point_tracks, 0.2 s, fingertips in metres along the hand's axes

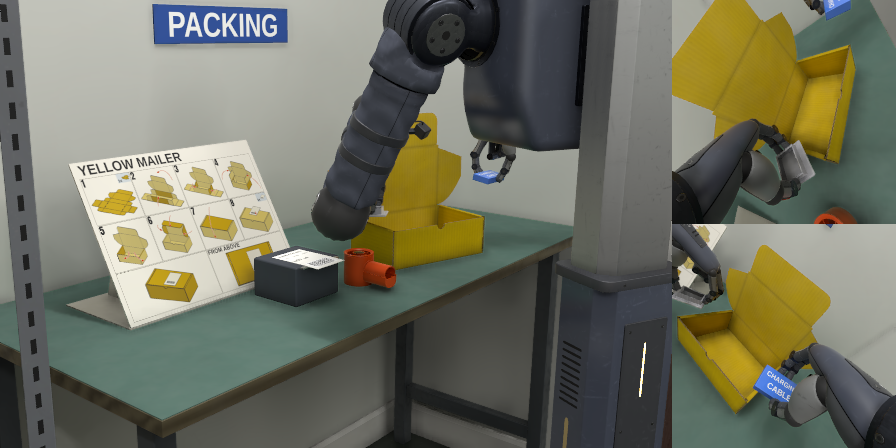R 344 -113 1796, -20 95 23, -80 -29 52, 34, tips 16 22 124, 23 72 126, 6 71 125, -10 43 56, -22 42 51. L 76 -38 1665, -10 98 17, -14 16 -98, 44, tips 16 -16 124, 24 -75 125, 6 -76 126, -10 -43 56, -22 -41 51. Base. Camera 486, 0 -97 -23
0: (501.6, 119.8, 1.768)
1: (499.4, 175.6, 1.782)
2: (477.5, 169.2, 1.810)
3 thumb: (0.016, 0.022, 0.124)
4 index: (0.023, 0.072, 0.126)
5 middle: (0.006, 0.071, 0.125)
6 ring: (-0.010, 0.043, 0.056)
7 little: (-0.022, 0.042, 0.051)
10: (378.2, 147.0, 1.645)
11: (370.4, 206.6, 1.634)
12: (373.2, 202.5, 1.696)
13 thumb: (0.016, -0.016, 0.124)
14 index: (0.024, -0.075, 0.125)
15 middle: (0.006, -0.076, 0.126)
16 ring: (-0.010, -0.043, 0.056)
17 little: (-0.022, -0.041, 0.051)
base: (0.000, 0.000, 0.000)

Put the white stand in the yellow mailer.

0: (499.4, 122.1, 1.771)
1: (495.3, 177.0, 1.787)
2: (479.3, 172.7, 1.809)
3 thumb: (0.018, 0.039, 0.120)
4 index: (0.022, 0.062, 0.124)
5 middle: (0.006, 0.063, 0.122)
6 ring: (-0.011, 0.042, 0.056)
10: (395.2, 146.8, 1.676)
11: (386.8, 204.8, 1.680)
12: (389.2, 200.6, 1.727)
13 thumb: (0.017, -0.035, 0.121)
14 index: (0.023, -0.065, 0.124)
15 middle: (0.006, -0.068, 0.124)
16 ring: (-0.010, -0.044, 0.056)
17 little: (-0.021, -0.041, 0.051)
